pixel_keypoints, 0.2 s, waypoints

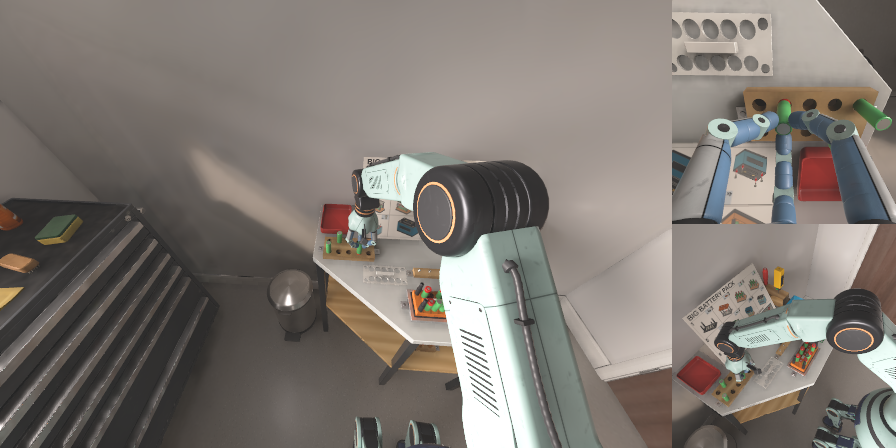R 83 64 772, -1 69 73, -83 -41 38, 13, tips 0 -15 146, 12 7 146, -13 7 146. Base. Camera 681, 0 -69 -72

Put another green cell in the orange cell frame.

R531479456530522464524517458t500507497i489494494m511494494
